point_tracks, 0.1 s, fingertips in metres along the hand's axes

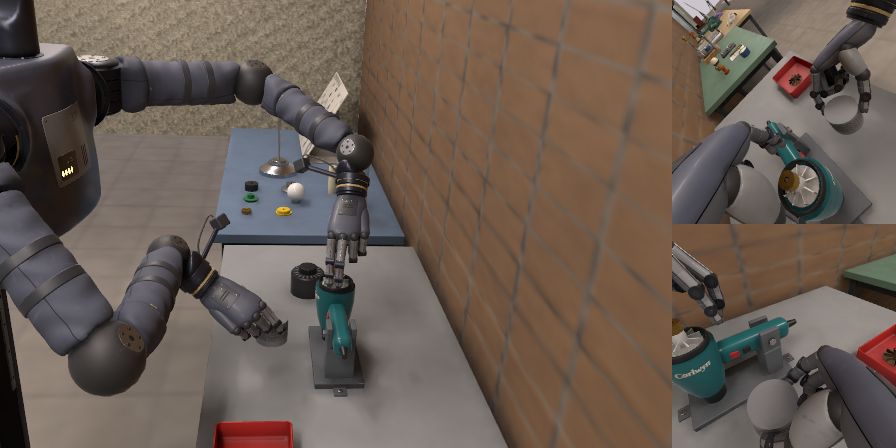R -122 182 1211, 41 55 73, 71 31 -63, 35, tips 15 11 124, 15 78 125, 7 44 67, -9 40 59, -21 39 53. L 2 82 1263, -5 92 40, 10 -39 92, 93, tips 15 7 124, 23 -101 125, 6 -101 125, -10 -40 65, -21 -39 58. Camera 735, 5 -92 -39
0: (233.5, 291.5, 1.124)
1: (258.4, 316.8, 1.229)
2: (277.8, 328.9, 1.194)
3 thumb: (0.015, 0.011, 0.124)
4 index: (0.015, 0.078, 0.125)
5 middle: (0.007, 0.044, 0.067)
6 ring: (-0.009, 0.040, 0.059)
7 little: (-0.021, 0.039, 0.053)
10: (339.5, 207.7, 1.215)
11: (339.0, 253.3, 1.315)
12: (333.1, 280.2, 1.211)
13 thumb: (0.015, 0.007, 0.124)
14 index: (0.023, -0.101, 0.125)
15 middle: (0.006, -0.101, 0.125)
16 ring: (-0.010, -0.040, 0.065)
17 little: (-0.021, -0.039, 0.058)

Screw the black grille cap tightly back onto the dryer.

0: (233.3, 288.4, 1.121)
1: (260.7, 315.6, 1.221)
2: (274.9, 324.5, 1.195)
3 thumb: (0.016, 0.030, 0.122)
4 index: (0.016, 0.060, 0.123)
5 middle: (0.007, 0.044, 0.064)
6 ring: (-0.010, 0.041, 0.057)
7 little: (-0.021, 0.040, 0.051)
10: (338.7, 205.5, 1.214)
11: (329.7, 251.5, 1.311)
12: (341.4, 278.4, 1.209)
13 thumb: (0.016, 0.008, 0.125)
14 index: (0.023, -0.102, 0.125)
15 middle: (0.006, -0.102, 0.125)
16 ring: (-0.010, -0.040, 0.066)
17 little: (-0.021, -0.039, 0.059)
